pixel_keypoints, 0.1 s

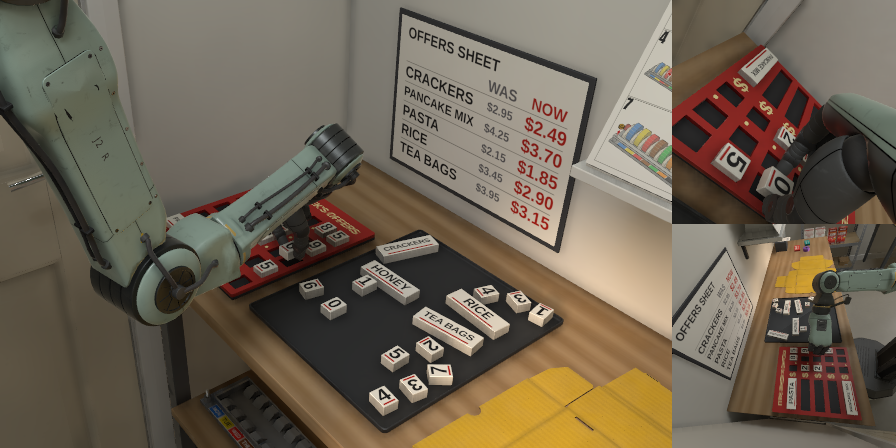R -79 34 1300, 7 79 61, -62 -44 65, 12, tips 19 33 148, 21 75 150, 8 52 86, -13 48 77. Camera 775, 2 -85 -53

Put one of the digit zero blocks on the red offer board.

R445443500458533501449523499t500502500i500499499m500500500r500500500
